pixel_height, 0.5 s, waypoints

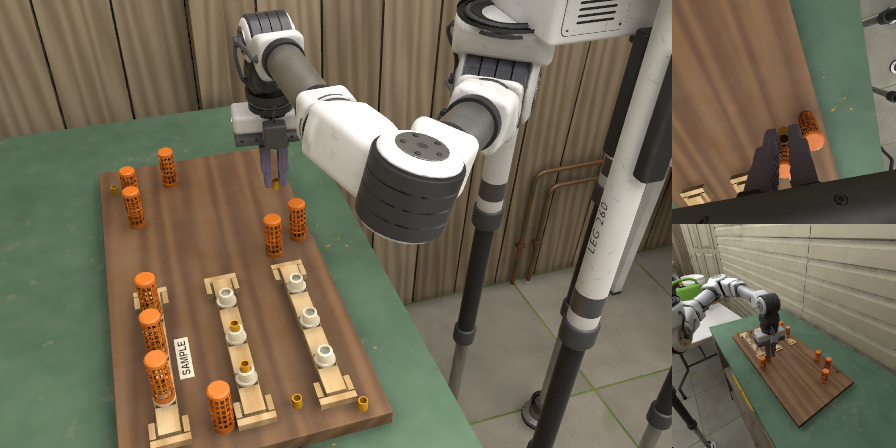R -91 580 857, 0 100 0, 98 0 20, 11. Base. Camera 702, 0 62 79, 100 0 0

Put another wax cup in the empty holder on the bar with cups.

R232235124500500500497 B500500500
